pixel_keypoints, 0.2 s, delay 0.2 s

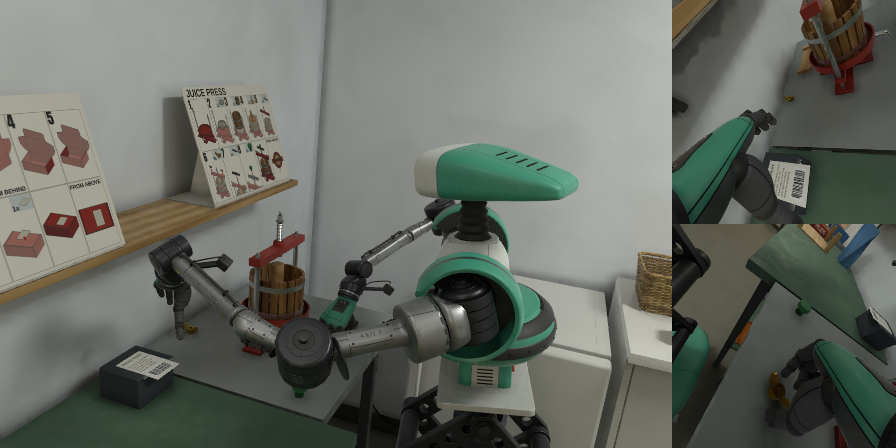R 8 334 1542, -7 96 28, -49 21 -84, 28, tips 15 17 125, 15 76 125, 6 44 74, -10 40 66, -21 39 60. L -333 210 1257, -7 95 30, 21 30 -93, 96, tips 15 31 112, 21 -124 112, 4 -125 113, -13 -125 109, -30 -121 89. Base. Camera 775, 7 -96 -28

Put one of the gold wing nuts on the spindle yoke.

R506627501505685498499694503t500507500i500494500m500500499r499500500l500500500 L345567500t500500500i500500500m500500501r500500500l500501500 B500500500
